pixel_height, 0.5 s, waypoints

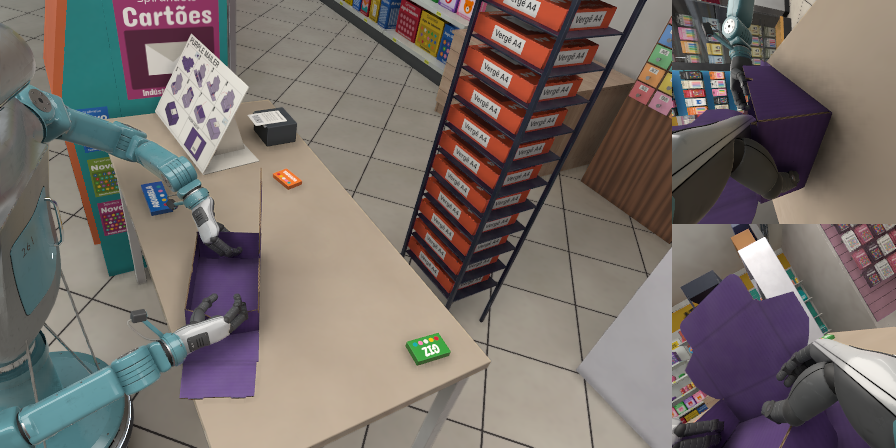R -132 819 688, 16 18 97, 97 -20 -13, 35, tips 18 21 125, 21 71 125, 4 71 125. L -145 860 895, 70 70 15, -18 -3 98, 14, tips 15 -32 123, 21 -61 124, 4 -61 124. Base. Camera 897, 8 64 76, 99 -13 0

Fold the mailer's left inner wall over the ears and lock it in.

R224302066501500501501t494498499i500500500m499498499 L235247031501499501486t504475491i499519494m501509497 B500500500
